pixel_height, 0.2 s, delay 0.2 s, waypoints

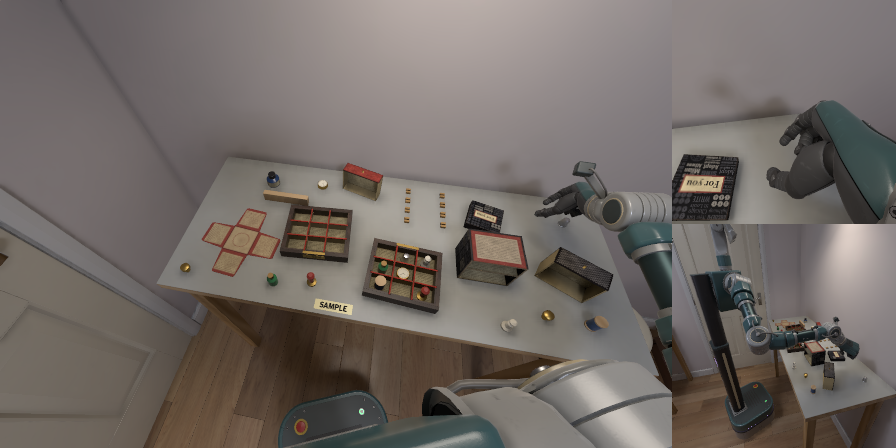R 513 565 433, -30 91 30, 69 -1 72, 19, tips 15 23 124, 15 70 125, 6 43 74, -10 40 66, -21 39 60. Base. Camera 667, 0 83 56, 100 0 0

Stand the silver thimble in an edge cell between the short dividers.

R575209086500533500499t500500500i500500500m500500500l500500500
